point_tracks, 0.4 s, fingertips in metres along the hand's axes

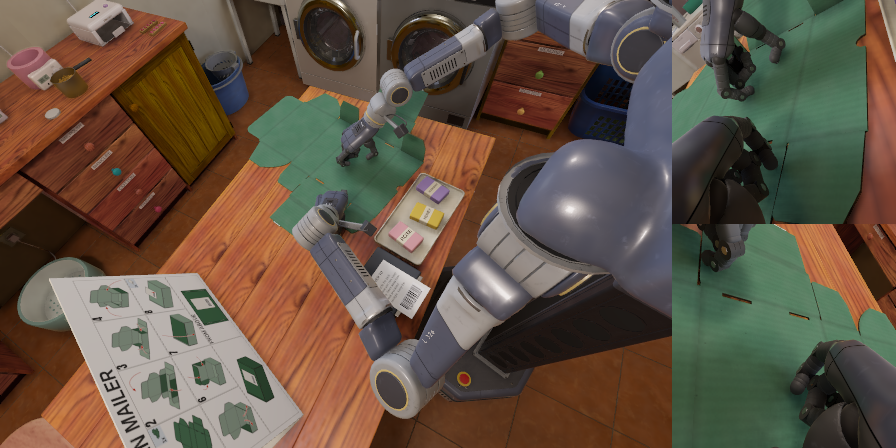R 65 -180 937, 11 48 87, -94 32 -6, 30, tips 16 15 107, 16 78 107, 6 44 74, -10 40 66, -22 39 60. L 15 -14 849, 12 38 92, -15 92 -36, 30, tips 15 -16 107, 16 -79 108, 6 -43 74, -10 -40 66, -21 -39 60. Base. Camera 1550, -10 -49 -87
0: (354.9, 131.9, 0.832)
1: (365.2, 159.1, 0.938)
2: (349.1, 164.4, 0.935)
3 thumb: (0.016, 0.015, 0.107)
4 index: (0.016, 0.078, 0.107)
5 middle: (0.006, 0.044, 0.074)
6 ring: (-0.010, 0.040, 0.066)
7 little: (-0.022, 0.039, 0.060)
10: (335.6, 197.1, 0.739)
11: (339.3, 226.4, 0.840)
12: (342.1, 209.1, 0.858)
13 thumb: (0.015, -0.016, 0.107)
14 index: (0.016, -0.079, 0.108)
15 middle: (0.006, -0.043, 0.074)
16 ring: (-0.010, -0.040, 0.066)
17 little: (-0.021, -0.039, 0.060)
base: (0.000, 0.000, 0.000)

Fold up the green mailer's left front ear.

0: (355.1, 133.7, 0.840)
1: (365.5, 160.5, 0.945)
2: (349.2, 165.9, 0.942)
3 thumb: (0.015, 0.015, 0.106)
4 index: (0.015, 0.080, 0.108)
5 middle: (0.006, 0.044, 0.075)
6 ring: (-0.010, 0.040, 0.067)
7 little: (-0.021, 0.039, 0.059)
10: (335.4, 198.1, 0.732)
11: (340.2, 224.0, 0.838)
12: (342.8, 206.1, 0.852)
13 thumb: (0.016, -0.016, 0.107)
14 index: (0.016, -0.078, 0.107)
16 ring: (-0.010, -0.040, 0.065)
